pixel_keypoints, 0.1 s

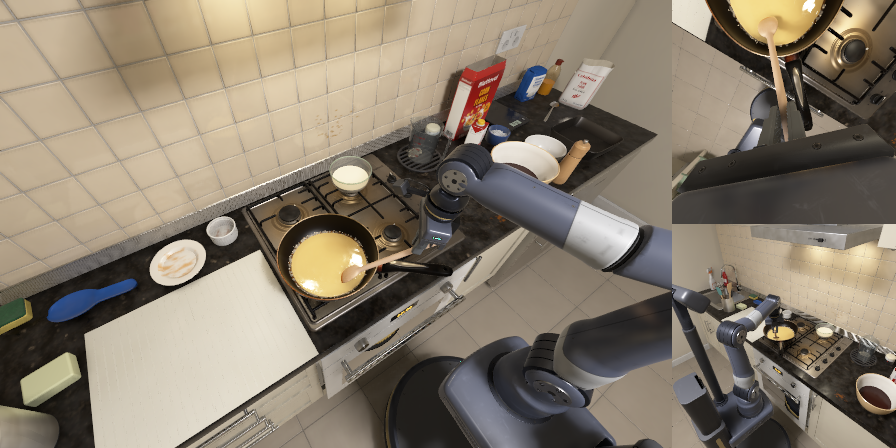R 181 48 661, -12 60 79, 19 -76 62, 12. Base. Camera 792, -1 -63 -78

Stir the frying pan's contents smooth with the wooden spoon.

R591492478571548485571537475 B500500500
